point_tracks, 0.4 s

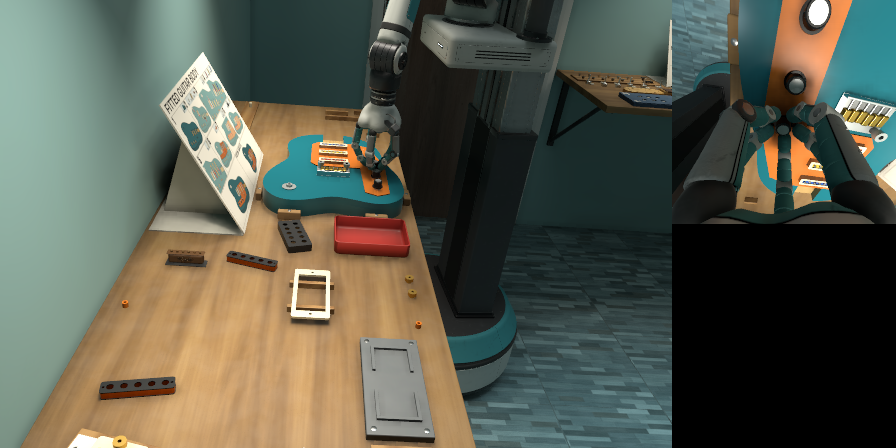R 94 -151 1381, -8 87 48, -76 -37 53, 24, tips 0 -20 146, 18 -5 146, 10 16 146, -12 17 146, -20 -6 146. Base. Camera 600, 7 -87 -49
0: (379.7, 113.6, 1.323)
1: (381.0, 164.0, 1.369)
2: (366.6, 158.3, 1.393)
3: (0.000, -0.020, 0.146)
4: (0.018, -0.005, 0.146)
5: (0.010, 0.016, 0.146)
6: (-0.012, 0.017, 0.146)
7: (-0.020, -0.006, 0.146)
base: (0.000, 0.000, 0.000)

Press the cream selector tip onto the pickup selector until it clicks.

0: (380.3, 107.0, 1.315)
1: (382.7, 158.3, 1.359)
2: (366.0, 152.0, 1.386)
3: (0.000, -0.023, 0.147)
4: (0.023, -0.007, 0.146)
5: (0.013, 0.018, 0.146)
6: (-0.014, 0.019, 0.147)
7: (-0.021, -0.007, 0.147)
